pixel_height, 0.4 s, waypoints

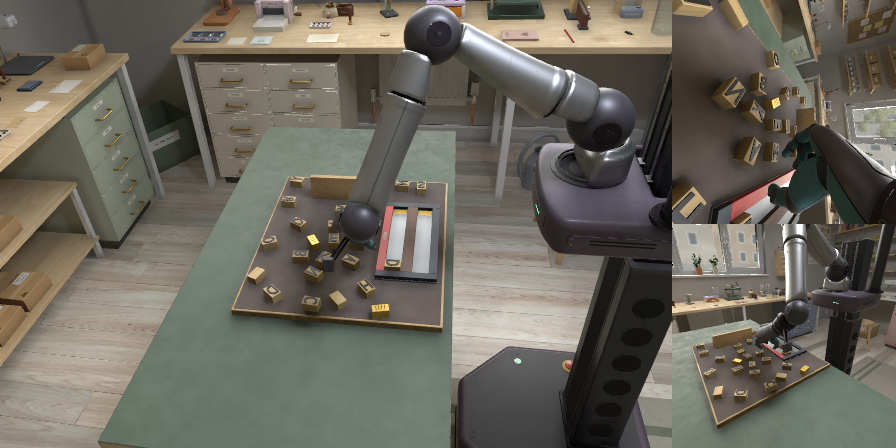R 4 825 986, 43 82 38, -66 -1 75, 27, tips 15 18 124, 15 76 125, 6 43 74, -10 40 64, -21 38 58. Base. Camera 901, -4 62 79, 100 7 0

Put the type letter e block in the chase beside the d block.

R335227075503574492499t500500500i500501500m500500499r500500501l500500500 B500500500
